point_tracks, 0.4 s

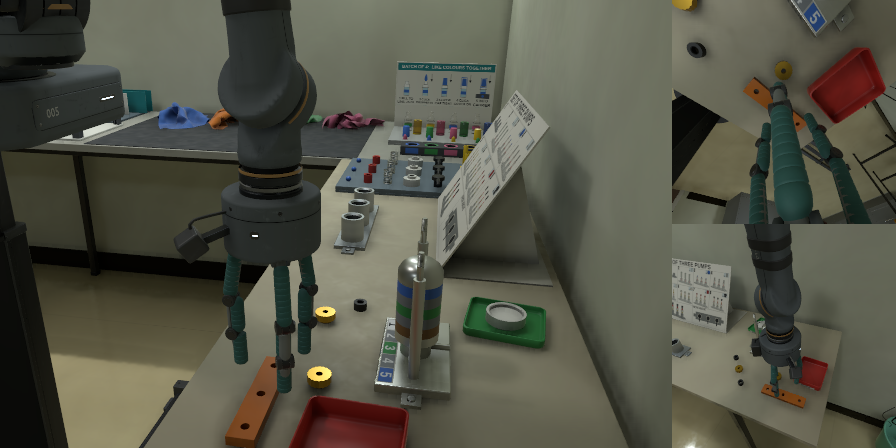R -67 151 641, -1 94 35, 97 9 -21, 70. Base. Camera 429, 1 -93 -36
0: (272.5, 259.6, 0.598)
1: (238.4, 350.9, 0.650)
2: (313.9, 362.2, 0.631)
base: (0.000, 0.000, 0.000)

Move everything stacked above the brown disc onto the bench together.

0: (324.1, 195.6, 0.601)
1: (290.6, 286.3, 0.665)
2: (357.5, 306.8, 0.622)
